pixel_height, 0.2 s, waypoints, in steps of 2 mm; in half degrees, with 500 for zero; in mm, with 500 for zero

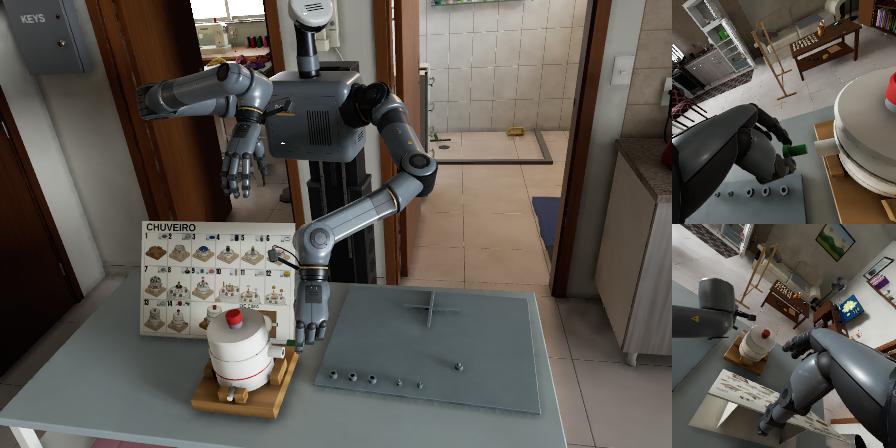R -239 486 1127, 0 100 0, -34 0 -94, 96, tips 17 -13 122, 29 106 123, 6 107 125, -18 107 121. L -135 746 850, -19 98 3, -10 -5 99, 7, tips 17 -31 123, 25 -64 124, 6 -45 63, -14 -43 56. Camera 1717, -4 48 88, 100 8 0

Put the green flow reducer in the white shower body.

R252180615500500500500 L301348479500499500493t503488496i499511497m500500500r500500500
